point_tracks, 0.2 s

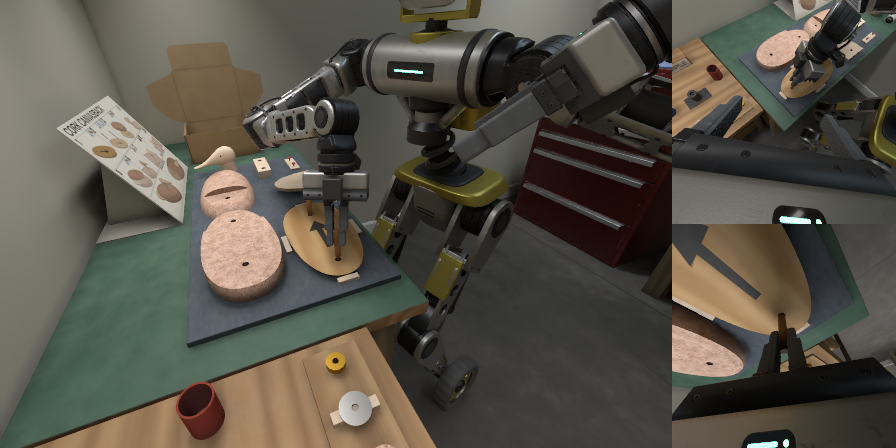R 1 26 561, 0 97 24, 98 4 -17, 11. L 155 -97 331, -63 42 66, 51 -42 75, 110. Base. Camera 1197, -6 -84 -54
0: (335.5, 170.9, 0.531)
1: (327.4, 236.9, 0.563)
2: (344.0, 237.7, 0.558)
10: (614.9, 44.3, 0.252)
11: (486.9, 122.8, 0.380)
12: (467.6, 147.4, 0.282)
base: (0.000, 0.000, 0.000)

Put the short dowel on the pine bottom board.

0: (335.0, 171.6, 0.532)
1: (329.8, 237.6, 0.563)
2: (340.6, 238.1, 0.559)
